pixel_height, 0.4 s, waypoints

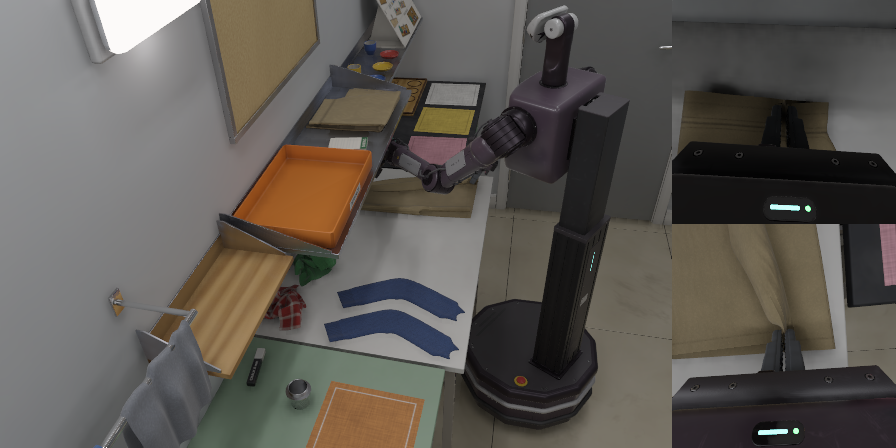R 432 1296 1979, -42 90 8, 29 5 96, 3. L -18 1293 1999, -53 84 9, 29 9 95, 6. Base. Camera 1324, -5 59 80, 100 8 0

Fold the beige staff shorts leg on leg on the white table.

R473176030500500500497 L358182032500500500501 B500500500
